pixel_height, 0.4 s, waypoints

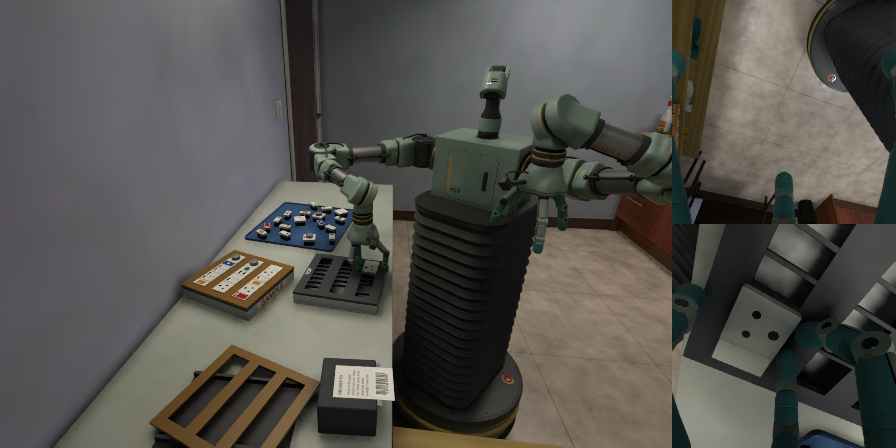R 76 605 972, 3 100 -4, -97 4 25, 52, tips 0 -68 146, 13 11 144, -13 11 144. L 424 364 728, 0 100 0, -69 0 72, 142, tips 0 82 147, 71 -41 147, -71 -41 147. Base. Camera 658, -1 43 90, 100 1 0

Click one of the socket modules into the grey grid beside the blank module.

R362265053500500500485t500509501i497493502m505492501 L530228295500500500500 B500500500
